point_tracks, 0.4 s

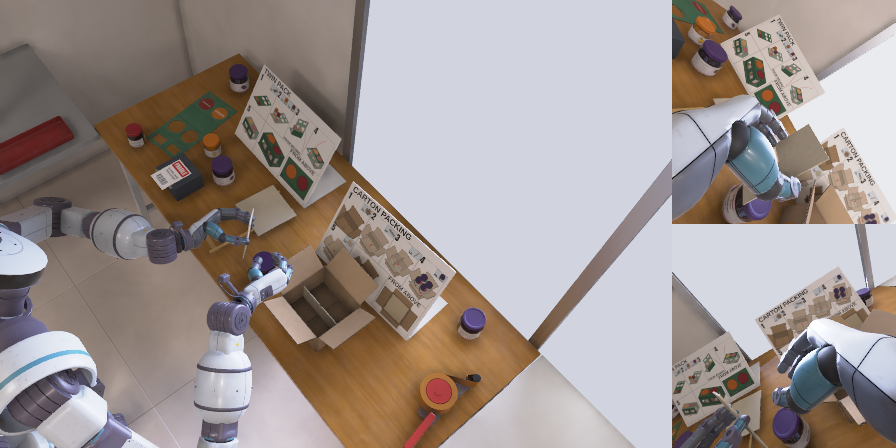R -195 105 1807, -16 -47 87, 99 -11 12, 26, tips 21 35 154, 30 81 154, 6 82 154. L -272 18 1911, 97 22 11, -7 69 -72, 66, tips 22 -14 153, 30 -101 154, 6 -100 154. Base. Camera 1828, 5 -54 -84
0: (269.3, 283.0, 1.702)
1: (258.4, 260.9, 1.804)
2: (274.6, 259.0, 1.810)
3: (0.021, 0.035, 0.154)
4: (0.030, 0.081, 0.154)
5: (0.006, 0.082, 0.154)
10: (205.5, 220.3, 1.898)
11: (242.4, 239.2, 1.880)
12: (247.4, 219.4, 1.942)
13: (0.022, -0.014, 0.153)
14: (0.030, -0.101, 0.154)
15: (0.006, -0.100, 0.154)
base: (0.000, 0.000, 0.000)

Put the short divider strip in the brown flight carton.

0: (269.3, 283.0, 1.702)
1: (258.4, 260.9, 1.804)
2: (274.5, 258.9, 1.809)
10: (214.0, 230.6, 1.856)
11: (255.3, 237.2, 1.841)
12: (255.3, 223.8, 1.900)
13: (0.021, -0.019, 0.152)
14: (0.030, -0.098, 0.154)
15: (0.006, -0.099, 0.154)
